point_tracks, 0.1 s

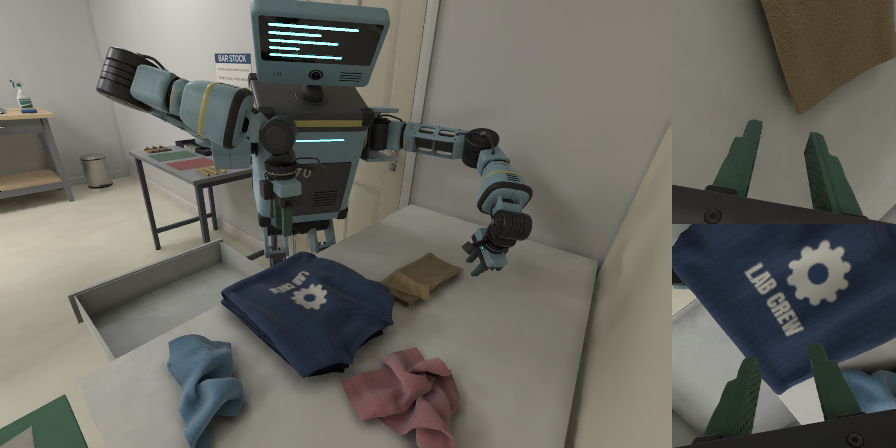R -122 6 730, -4 90 44, 48 40 -78, 39. L 411 126 943, -10 59 80, -6 -81 59, 35. Base. Camera 1353, 4 -90 -43
0: (280.4, 175.5, 0.678)
1: (277.9, 220.5, 0.753)
2: (286.9, 230.8, 0.707)
10: (492.0, 243.4, 0.847)
11: (469.4, 257.1, 0.960)
12: (475.2, 273.5, 0.927)
base: (0.000, 0.000, 0.000)

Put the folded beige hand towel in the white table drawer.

0: (280.3, 175.5, 0.677)
1: (277.9, 220.5, 0.753)
2: (286.9, 230.9, 0.707)
10: (496.4, 247.0, 0.845)
11: (468.5, 257.5, 0.958)
12: (475.7, 274.4, 0.930)
